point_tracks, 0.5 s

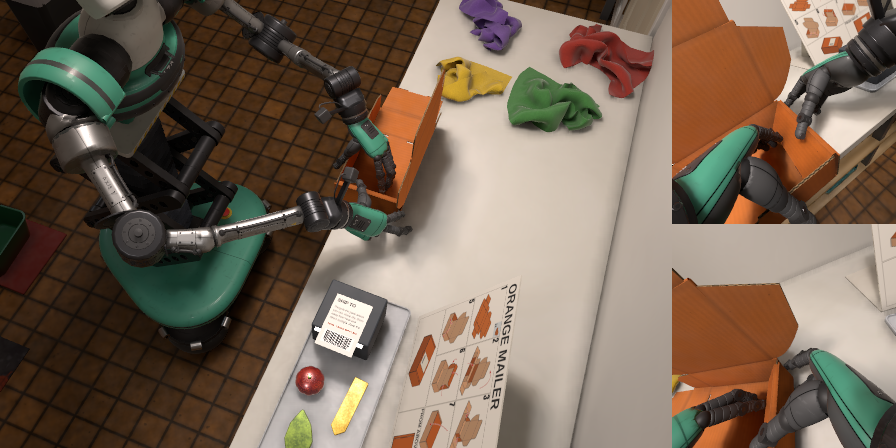R 99 -47 1472, 27 -37 89, 81 58 0, 96, tips 24 -17 121, 20 100 126, 4 132 119, -11 54 124, -18 34 83. L 58 -110 1528, -18 70 69, -84 -48 27, 96, tips 22 16 122, 20 -107 123, 4 -107 125, -13 -107 122, -28 -104 102. Base. Camera 2073, 0 -54 -84
0: (367.5, 222.1, 1.366)
1: (358.5, 186.7, 1.472)
2: (401.0, 217.2, 1.472)
3: (0.024, -0.017, 0.121)
4: (0.020, 0.100, 0.126)
5: (0.004, 0.132, 0.119)
6: (-0.011, 0.054, 0.124)
7: (-0.018, 0.034, 0.083)
10: (371.7, 133.5, 1.445)
11: (339.3, 163.6, 1.543)
12: (381.9, 186.7, 1.512)
13: (0.022, 0.016, 0.122)
14: (0.020, -0.107, 0.123)
15: (0.004, -0.107, 0.125)
16: (-0.013, -0.107, 0.122)
17: (-0.028, -0.104, 0.102)
base: (0.000, 0.000, 0.000)

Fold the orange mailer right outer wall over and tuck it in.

0: (367.6, 223.8, 1.375)
1: (358.4, 188.9, 1.482)
2: (401.0, 218.6, 1.481)
3: (0.010, -0.013, 0.121)
6: (-0.011, 0.052, 0.124)
10: (372.2, 137.8, 1.451)
11: (341.3, 168.4, 1.547)
12: (380.2, 189.5, 1.519)
13: (0.015, -0.005, 0.127)
14: (0.021, -0.104, 0.125)
16: (-0.012, -0.107, 0.121)
17: (-0.028, -0.104, 0.103)
base: (0.000, 0.000, 0.001)
